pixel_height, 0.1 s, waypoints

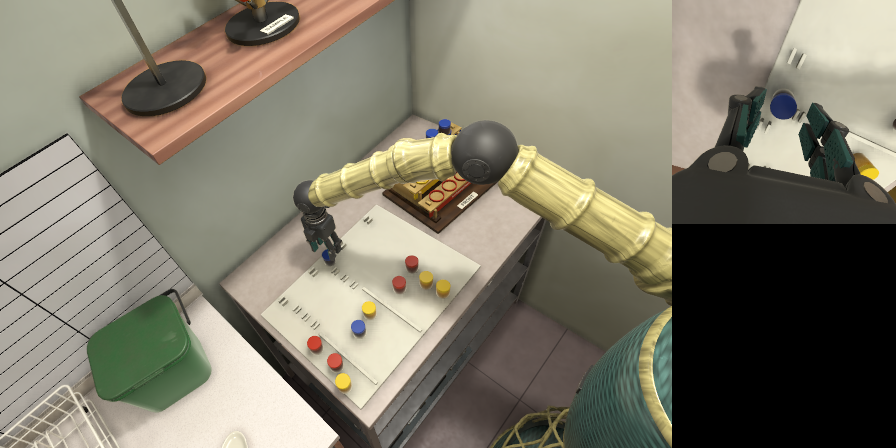R -202 1034 747, 0 100 0, 82 -1 -57, 56. Base. Camera 1123, -13 77 62, 99 16 0

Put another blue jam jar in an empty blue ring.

R325247084499501501500 B500500500
